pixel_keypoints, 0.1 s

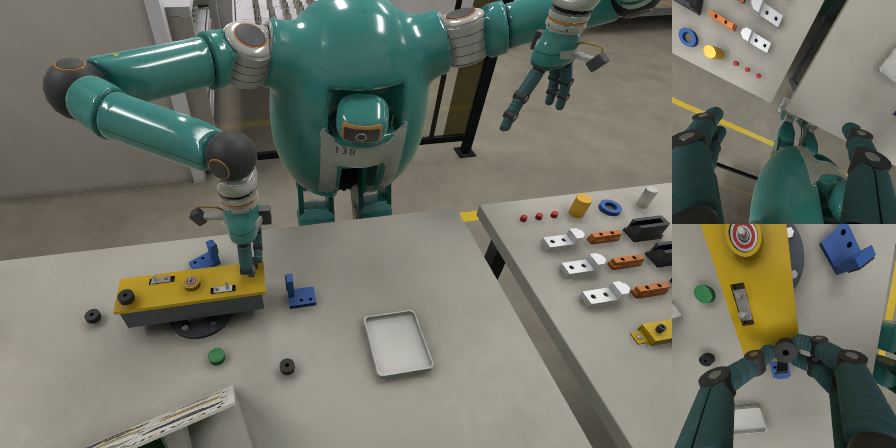R -154 70 771, -2 71 70, -8 -70 71, 15, tips 0 -17 144, 12 17 146, -12 14 146. L 362 -208 782, -2 72 70, -81 40 -43, 126, tips 0 75 145, 12 -74 147, -12 -74 147. Base. Camera 1548, 2 -71 -70

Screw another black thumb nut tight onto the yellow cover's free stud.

R405484501411562509417550494t500516493i500488496m500489496 L719232500 B500500500
